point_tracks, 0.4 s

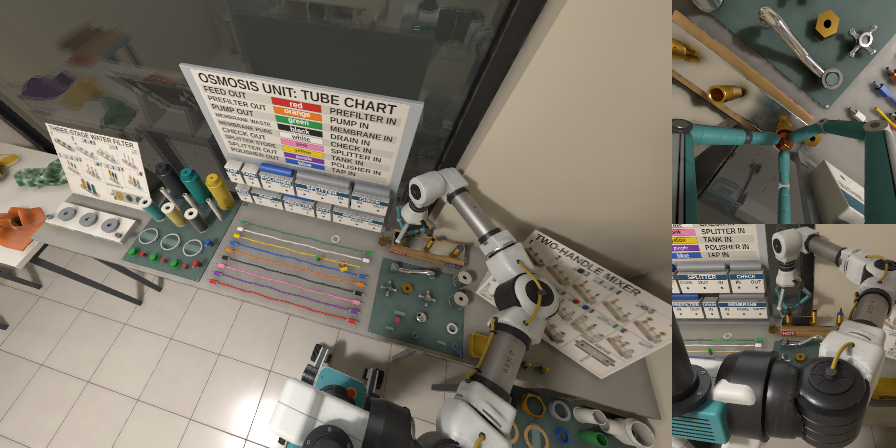R 256 46 1018, 0 51 86, -99 -11 7, 17, tips 0 -13 166, 14 7 167, -14 8 167. Base. Camera 971, 0 -51 -86
0: (410.8, 218.4, 0.914)
1: (408.2, 235.7, 1.016)
2: (398.2, 234.6, 1.019)
3: (0.000, -0.013, 0.166)
4: (0.014, 0.007, 0.167)
5: (-0.014, 0.008, 0.167)
base: (0.000, 0.000, 0.000)

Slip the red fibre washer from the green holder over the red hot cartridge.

0: (410.2, 219.8, 0.923)
1: (405.8, 236.7, 1.025)
2: (399.7, 236.0, 1.027)
3: (0.000, -0.003, 0.161)
4: (0.000, 0.000, 0.159)
5: (0.001, -0.001, 0.158)
